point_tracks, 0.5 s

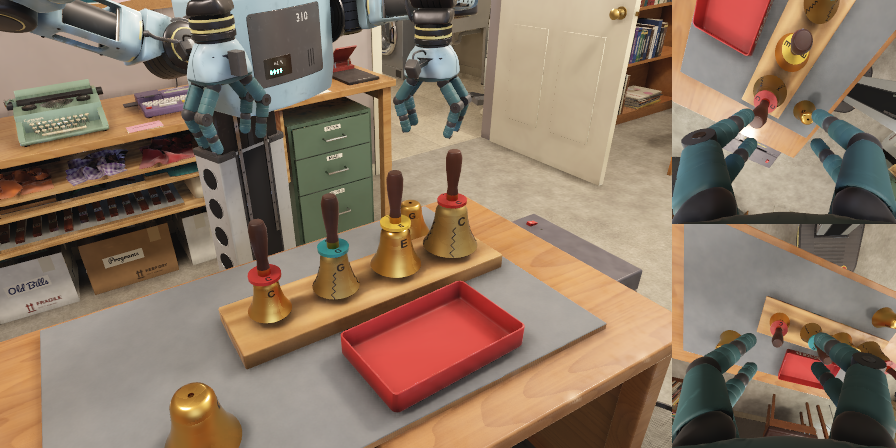R -154 -132 760, 7 87 49, 67 -41 62, 60, tips 19 -36 131, 19 39 132, -19 39 132, -19 -39 132. L 164 -174 899, 6 87 49, -85 -21 48, 59, tips 19 37 131, 19 -39 131, -19 -39 131, -19 39 131. Base. Camera 599, -6 -87 -49
0: (215.6, 48.9, 0.700)
1: (208.0, 141.7, 0.735)
2: (251.2, 125.5, 0.785)
3: (0.019, -0.036, 0.131)
4: (0.019, 0.039, 0.132)
5: (-0.019, 0.039, 0.132)
6: (-0.019, -0.039, 0.132)
10: (431.6, 51.7, 0.840)
11: (408.4, 120.2, 0.918)
12: (451.3, 125.8, 0.880)
13: (0.019, 0.037, 0.131)
14: (0.019, -0.039, 0.131)
15: (-0.019, -0.039, 0.131)
16: (-0.019, 0.039, 0.131)
base: (0.000, 0.000, 0.000)

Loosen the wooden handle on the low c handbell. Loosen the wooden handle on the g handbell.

0: (215.7, 49.0, 0.700)
1: (216.7, 138.5, 0.745)
2: (243.3, 128.5, 0.775)
3: (0.019, -0.021, 0.131)
4: (0.019, 0.024, 0.132)
5: (-0.019, 0.024, 0.132)
6: (-0.019, -0.024, 0.132)
10: (458.1, 62.7, 0.837)
11: (451.8, 128.7, 0.917)
12: (457.0, 138.4, 0.875)
13: (0.019, 0.021, 0.131)
14: (0.019, -0.023, 0.132)
15: (-0.019, -0.023, 0.132)
16: (-0.019, 0.024, 0.132)
